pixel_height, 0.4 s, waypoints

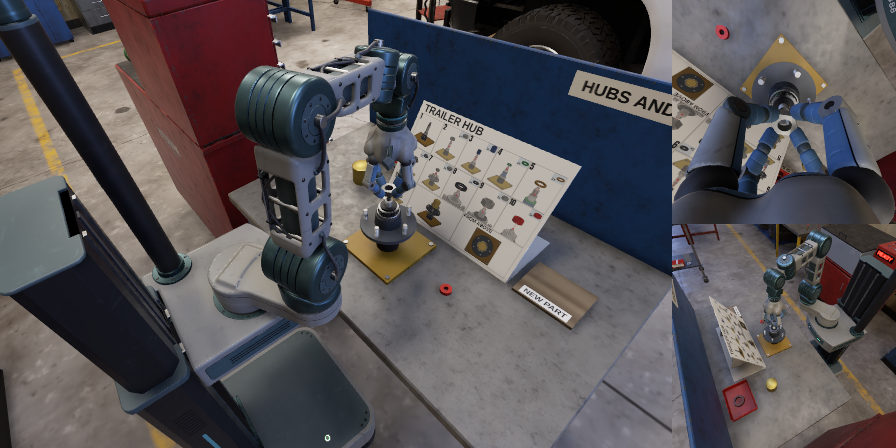R 78 537 651, -1 100 0, -59 0 81, 26, tips 0 -21 155, 25 0 156, 0 24 156, -24 0 156. Base. Camera 742, -6 70 71, 100 8 0

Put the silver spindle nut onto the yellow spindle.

R389186204500500500485t500512494i473501485m500473484r527501484 B500500500
